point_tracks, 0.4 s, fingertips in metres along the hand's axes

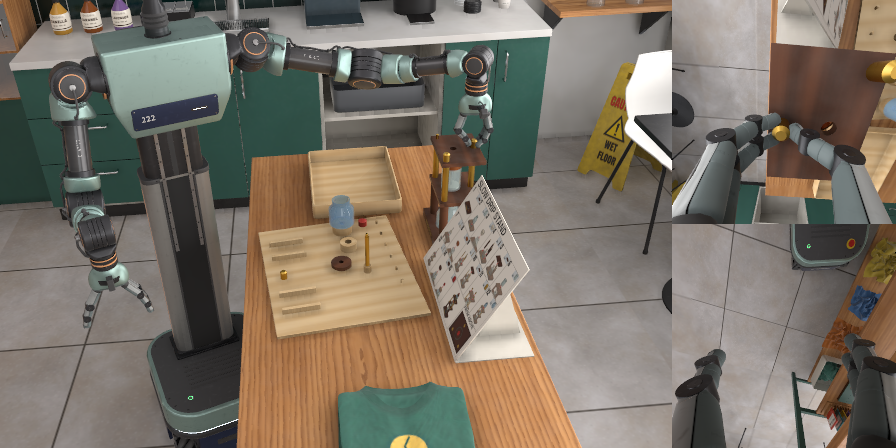R -524 215 1735, 4 83 55, 91 -25 32, 126, tips 0 -75 146, 12 74 147, -12 74 147. L 383 -231 2015, 5 83 55, -99 9 -6, 7, tips 0 12 144, 12 -12 145, -12 -11 146. Base. Camera 1230, -4 -83 -55
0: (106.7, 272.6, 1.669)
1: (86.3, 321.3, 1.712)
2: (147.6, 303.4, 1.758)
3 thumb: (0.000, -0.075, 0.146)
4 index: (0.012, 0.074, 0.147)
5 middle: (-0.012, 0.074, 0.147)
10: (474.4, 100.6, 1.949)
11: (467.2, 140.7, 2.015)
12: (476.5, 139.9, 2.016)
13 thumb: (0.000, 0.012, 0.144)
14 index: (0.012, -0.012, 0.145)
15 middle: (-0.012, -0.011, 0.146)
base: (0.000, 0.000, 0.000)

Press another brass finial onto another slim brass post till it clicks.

0: (106.7, 272.7, 1.669)
1: (86.3, 321.3, 1.712)
2: (147.5, 303.5, 1.759)
10: (474.5, 99.9, 1.948)
11: (465.9, 140.1, 2.013)
12: (477.8, 139.1, 2.015)
13 thumb: (0.000, 0.016, 0.144)
14 index: (0.012, -0.016, 0.145)
15 middle: (-0.012, -0.016, 0.146)
